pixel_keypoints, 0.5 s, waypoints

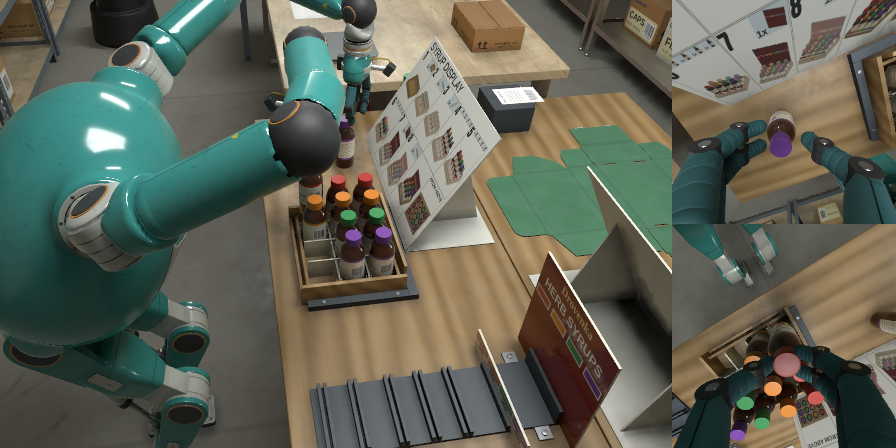R -49 -118 1132, 0 72 70, 30 -67 68, 18, tips 0 -17 144, 12 18 146, -12 18 146. L 43 -250 1333, -1 75 66, -31 63 -71, 37, tips 0 27 145, 12 -27 147, -12 -26 146. Base. Camera 856, 1 -74 -67

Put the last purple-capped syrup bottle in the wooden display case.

R471354525471435528476425519t500530484i500473488m500475489 L510270518506347523510337511t500489500i500513499m500511500 B500500500
